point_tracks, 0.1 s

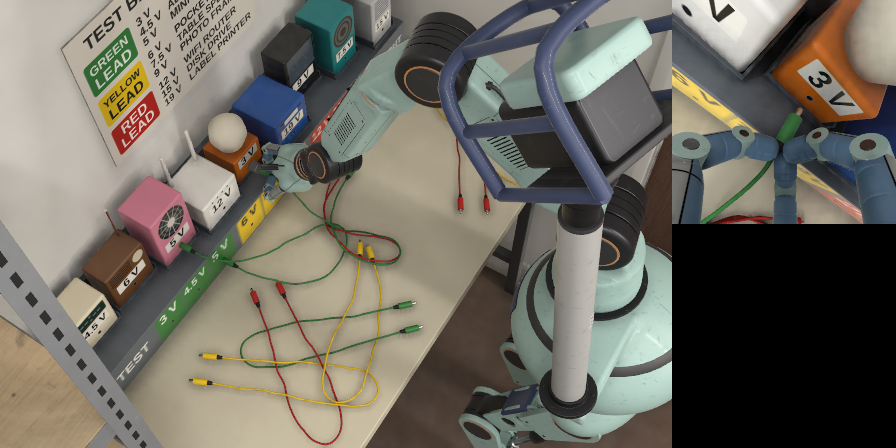R -124 -98 1769, -48 6 88, 39 -88 27, 3, tips 0 -14 132, 8 4 131, -5 4 133. Base. Camera 1541, -7 -53 -84
0: (299.1, 165.7, 1.664)
1: (269.3, 178.0, 1.766)
2: (274.2, 167.7, 1.773)
3: (0.000, -0.014, 0.132)
4: (0.008, 0.004, 0.131)
5: (-0.005, 0.004, 0.133)
base: (0.000, 0.000, 0.000)

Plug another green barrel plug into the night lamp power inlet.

0: (298.7, 165.2, 1.665)
1: (269.1, 176.7, 1.767)
2: (273.3, 167.8, 1.773)
3: (0.000, -0.010, 0.131)
4: (0.004, 0.003, 0.129)
5: (0.003, -0.002, 0.128)
